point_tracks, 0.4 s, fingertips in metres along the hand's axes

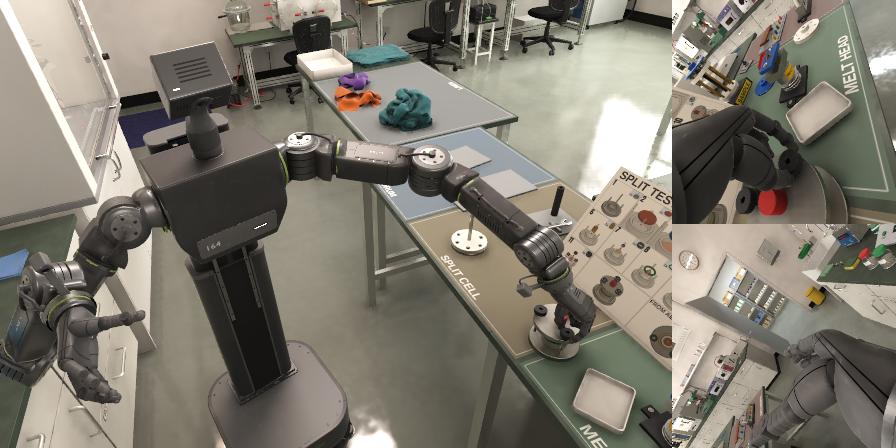R -274 164 558, 98 1 -22, -14 80 -59, 81, tips 13 -10 103, 18 89 104, 3 90 105, -11 90 102, -24 88 86. L 480 225 903, 8 79 60, -79 -32 53, 6, tips 2 -26 105, 23 -51 106, 6 -38 62, -8 -35 55, -18 -33 50. Base. Camera 852, -8 -79 -60
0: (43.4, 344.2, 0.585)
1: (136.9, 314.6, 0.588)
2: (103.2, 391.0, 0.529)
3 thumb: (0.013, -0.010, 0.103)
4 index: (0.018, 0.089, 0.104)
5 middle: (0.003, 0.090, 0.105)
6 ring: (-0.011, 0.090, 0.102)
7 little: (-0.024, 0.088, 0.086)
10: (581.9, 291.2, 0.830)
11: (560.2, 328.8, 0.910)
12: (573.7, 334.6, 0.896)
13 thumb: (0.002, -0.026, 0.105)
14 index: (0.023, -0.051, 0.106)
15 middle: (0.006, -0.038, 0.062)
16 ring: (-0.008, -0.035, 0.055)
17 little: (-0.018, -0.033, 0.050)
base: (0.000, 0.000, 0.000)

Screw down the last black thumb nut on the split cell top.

0: (43.6, 344.5, 0.585)
1: (137.2, 314.8, 0.588)
2: (103.4, 391.2, 0.529)
10: (582.2, 291.4, 0.830)
11: (559.8, 328.8, 0.910)
12: (574.5, 335.1, 0.895)
13 thumb: (-0.003, -0.024, 0.105)
14 index: (0.027, -0.054, 0.106)
16 ring: (-0.008, -0.035, 0.054)
